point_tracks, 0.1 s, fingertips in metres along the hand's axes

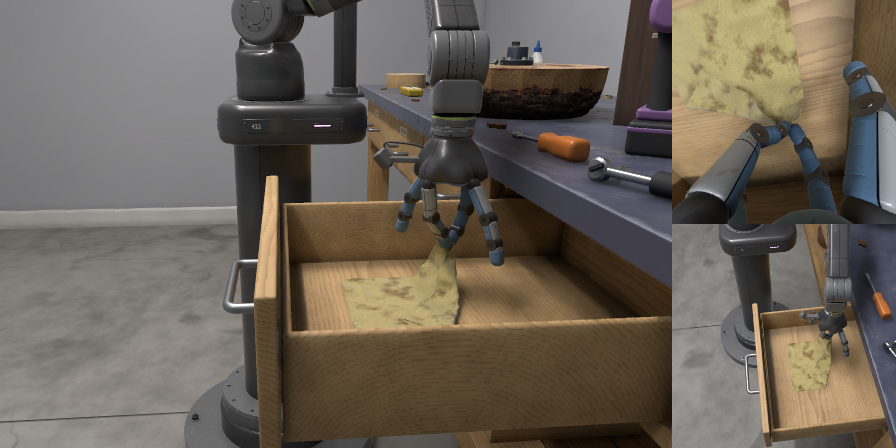R 158 23 831, -1 96 29, 79 -17 59, 0, tips 0 2 145, 89 0 145, 5 13 148, -90 0 145. Camera 953, 0 -96 -30
0: (450.0, 156.6, 0.796)
1: (439.9, 240.2, 0.825)
2: (449.3, 237.6, 0.837)
3 thumb: (0.000, 0.002, 0.145)
4 index: (0.089, 0.000, 0.145)
5 middle: (0.005, 0.013, 0.148)
6 ring: (-0.090, 0.000, 0.145)

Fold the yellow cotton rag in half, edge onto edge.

0: (441.6, 147.7, 0.788)
1: (430.7, 232.0, 0.819)
2: (442.2, 230.2, 0.828)
3 thumb: (0.000, 0.014, 0.137)
5 middle: (0.000, -0.013, 0.132)
6 ring: (-0.089, 0.000, 0.146)
